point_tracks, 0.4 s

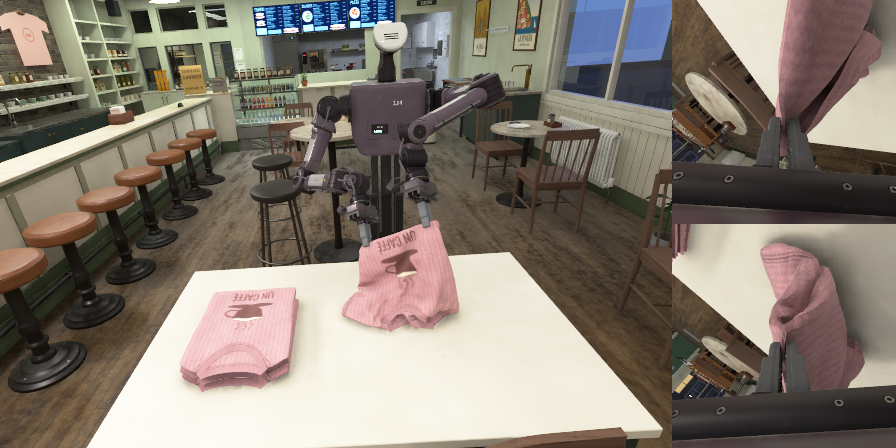R 98 61 1195, 13 94 -32, 63 17 75, 4. L 258 -1 1077, 13 94 -32, 63 17 76, 7. Base. Camera 752, -7 -91 -42
0: (360.6, 206.9, 1.233)
1: (364.1, 241.8, 1.186)
2: (368.4, 242.8, 1.204)
10: (418.1, 184.2, 1.115)
11: (428.4, 223.6, 1.087)
12: (424.2, 221.9, 1.066)
base: (0.000, 0.000, 0.000)

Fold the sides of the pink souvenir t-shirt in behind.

0: (369.0, 211.3, 1.245)
1: (373.0, 246.3, 1.201)
2: (375.9, 247.3, 1.219)
10: (430.9, 193.6, 1.148)
11: (440.0, 232.4, 1.125)
12: (437.3, 230.8, 1.102)
